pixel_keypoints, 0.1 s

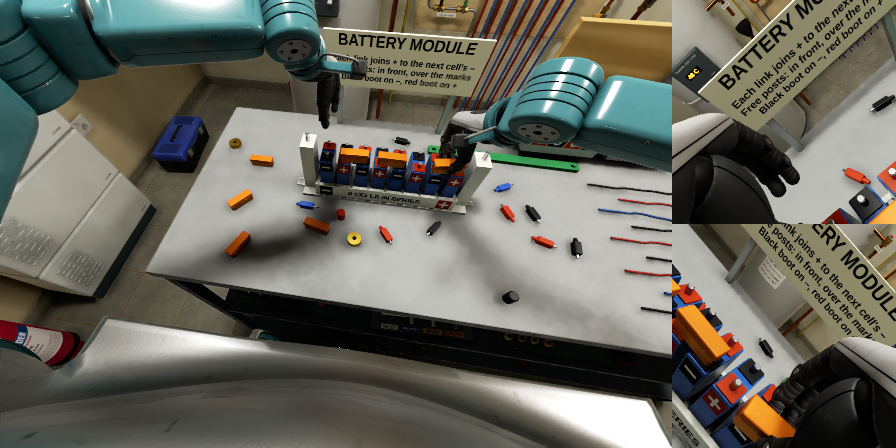R 224 -120 511, 0 53 85, -2 -85 53, 14, tips 16 30 124, 24 60 125, 8 59 125. L -16 -221 520, 3 52 85, -16 84 -51, 35, tips 15 -22 124, 24 -72 126, 7 -72 125. Base. Camera 540, 0 -51 -86

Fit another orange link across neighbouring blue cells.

R625310528602399530600388515t500524491i498491497m498487493 L454241556460349543467321547t500500500i500500500m500500501 B500500500
